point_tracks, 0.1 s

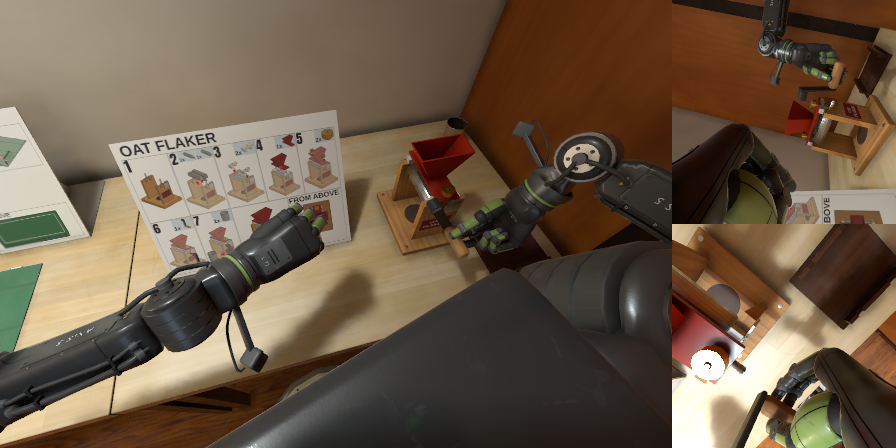R 227 25 547, -84 46 28, 47 37 80, 16, tips 15 30 124, 23 61 125, 6 61 125, -10 42 56, -22 41 51. L -41 11 486, 18 -30 94, -86 42 30, 0, tips 21 -44 80, 18 -46 124, 6 -44 74, -10 -40 66, -23 -39 60. Base. Head -29 56. Camera 1420, 0 -56 -83
0: (521.9, 205.6, 0.513)
1: (455.0, 233.0, 0.533)
2: (457.8, 239.6, 0.562)
3: (0.015, 0.030, 0.124)
4: (0.023, 0.061, 0.125)
5: (0.006, 0.061, 0.125)
6: (-0.010, 0.042, 0.056)
7: (-0.022, 0.041, 0.051)
10: (286.1, 259.8, 0.373)
11: (305.6, 232.0, 0.489)
12: (315.6, 227.0, 0.483)
13: (0.021, -0.044, 0.080)
14: (0.018, -0.046, 0.124)
15: (0.006, -0.044, 0.074)
16: (-0.010, -0.040, 0.066)
17: (-0.023, -0.039, 0.060)
base: (0.000, 0.000, 0.000)
head: (-0.507, 0.979)

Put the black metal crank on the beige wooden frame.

0: (524.6, 230.3, 0.549)
1: (462.1, 253.1, 0.562)
2: (462.2, 256.9, 0.580)
3: (0.017, 0.051, 0.116)
4: (0.022, 0.049, 0.121)
5: (0.006, 0.052, 0.120)
7: (-0.021, 0.041, 0.052)
10: (316.6, 270.6, 0.388)
11: (334.0, 236.3, 0.499)
12: (344.3, 232.6, 0.491)
14: (0.017, -0.047, 0.124)
15: (0.006, -0.043, 0.075)
17: (-0.023, -0.038, 0.061)
base: (0.000, 0.000, 0.001)
